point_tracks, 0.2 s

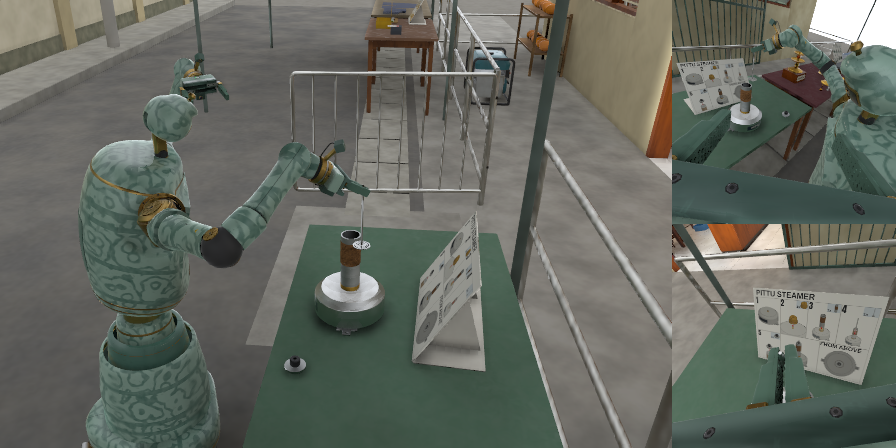R 72 -86 1523, 82 34 46, 30 43 -85, 5. L -414 -408 1909, 49 60 -63, -86 24 -44, 110. Base. Camera 1048, 0 -89 -46
0: (324.5, 172.6, 1.468)
1: (361.2, 188.2, 1.534)
2: (364.4, 191.9, 1.513)
10: (195.2, 81.3, 1.985)
11: (188.5, 100.8, 1.880)
12: (226.7, 94.9, 1.938)
base: (0.000, 0.000, 0.000)

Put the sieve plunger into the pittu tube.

0: (319.3, 162.9, 1.496)
1: (354.6, 177.7, 1.566)
2: (357.6, 180.5, 1.550)
10: (195.1, 81.2, 1.985)
11: (188.3, 100.8, 1.880)
12: (226.6, 94.8, 1.938)
